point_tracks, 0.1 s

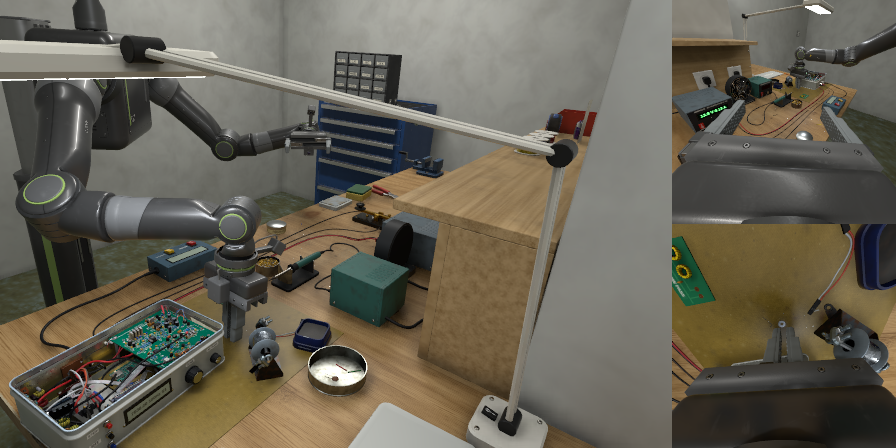R -181 190 733, -12 94 31, 79 28 -54, 7. L -84 -224 1244, 3 45 -89, -100 -1 -3, 110. Camera 478, 6 -92 -38
0: (234.8, 268.9, 0.695)
1: (227.0, 327.7, 0.741)
2: (237.2, 334.1, 0.726)
10: (308.0, 137.4, 1.351)
11: (285.0, 147.7, 1.241)
12: (328.6, 148.3, 1.246)

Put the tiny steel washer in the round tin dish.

0: (239.8, 267.0, 0.705)
1: (231.6, 324.9, 0.751)
2: (242.2, 331.6, 0.735)
10: (308.1, 137.5, 1.351)
11: (285.0, 147.8, 1.241)
12: (328.6, 148.3, 1.246)
